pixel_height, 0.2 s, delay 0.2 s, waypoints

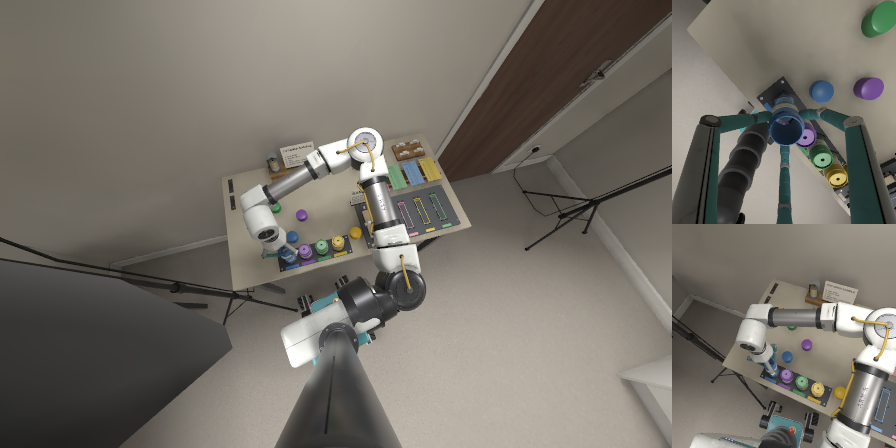R -208 874 223, 0 100 -1, 79 0 61, 46, tips 0 -26 198, 27 16 199, -26 17 199. Camera 1017, 0 93 36, 100 0 0

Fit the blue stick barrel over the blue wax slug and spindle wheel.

R283250137504500497485t500533489i451472476m549473477
